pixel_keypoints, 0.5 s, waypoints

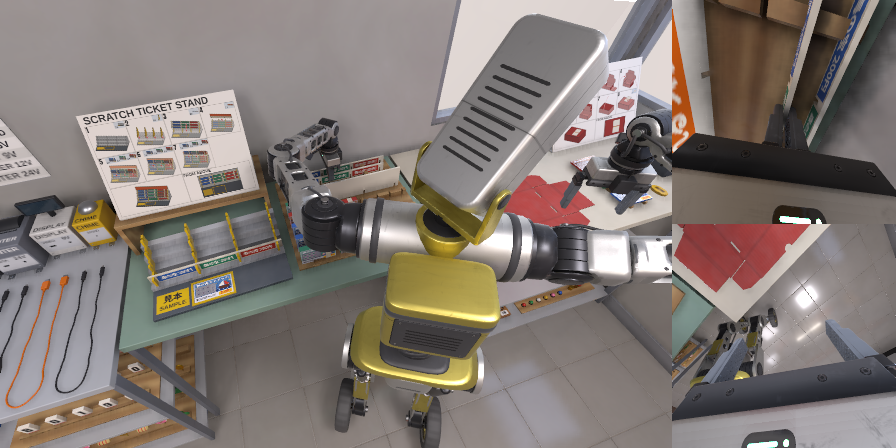R 611 -45 780, 3 66 75, 98 13 -16, 110. L -21 -182 1254, 3 66 75, -31 -71 63, 6. Base. Camera 852, -3 -66 -75

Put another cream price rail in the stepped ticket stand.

R785411500 L491367460493407460493411466 B500500500
